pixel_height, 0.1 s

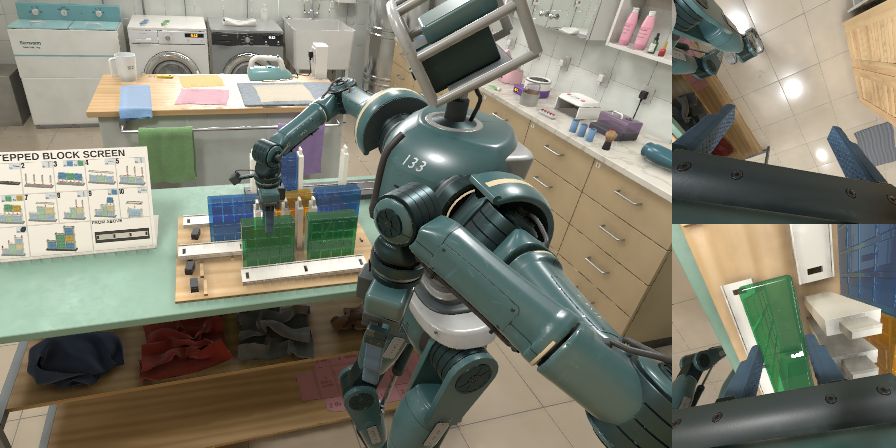R -138 708 1111, 0 100 0, -26 0 97, 50. L 101 482 468, 0 100 1, -35 1 -94, 110. Base. Camera 855, 4 53 85, 100 -7 0

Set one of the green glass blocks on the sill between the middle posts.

R267219157500500500490 L383341373
